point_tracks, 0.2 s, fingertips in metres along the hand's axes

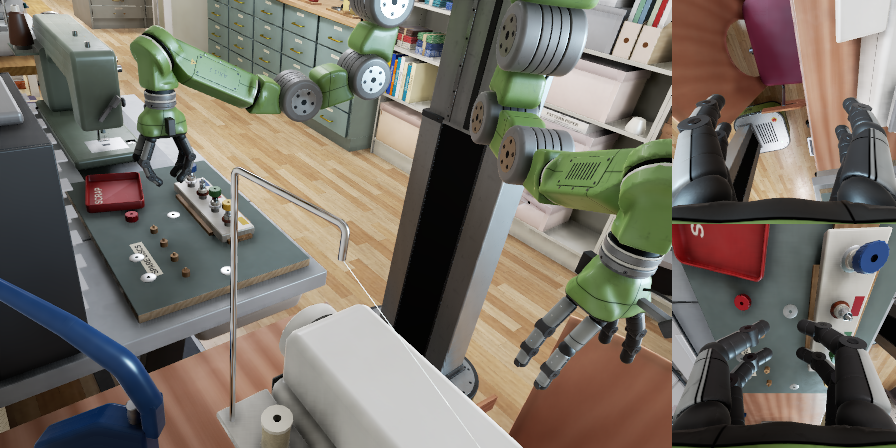R -362 -104 1056, -8 89 45, 79 -22 57, 30, tips 19 -23 146, 18 23 147, -18 23 146, -18 -23 147. L 313 172 643, -12 85 52, -92 11 -38, 126, tips 18 74 147, 18 -74 147, -18 -74 147, -18 74 147. Base. Camera 625, 12 -85 -52
0: (161.0, 118.9, 1.001)
1: (153.6, 176.1, 1.042)
2: (176.7, 172.3, 1.070)
3 thumb: (0.019, -0.023, 0.146)
4 index: (0.018, 0.023, 0.147)
5 middle: (-0.018, 0.023, 0.146)
6 ring: (-0.018, -0.023, 0.147)
10: (613.5, 282.9, 0.581)
11: (532.6, 367.5, 0.615)
12: (615.4, 344.0, 0.671)
13 thumb: (0.018, 0.074, 0.147)
14 index: (0.018, -0.074, 0.147)
15 middle: (-0.018, -0.074, 0.147)
16 ring: (-0.018, 0.074, 0.147)
base: (0.000, 0.000, 0.000)

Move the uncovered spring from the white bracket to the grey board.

0: (182.1, 116.5, 1.021)
1: (174.5, 172.3, 1.065)
2: (196.5, 168.3, 1.093)
6 ring: (-0.018, -0.022, 0.146)
10: (613.4, 282.8, 0.581)
11: (532.6, 367.5, 0.615)
12: (615.3, 344.0, 0.671)
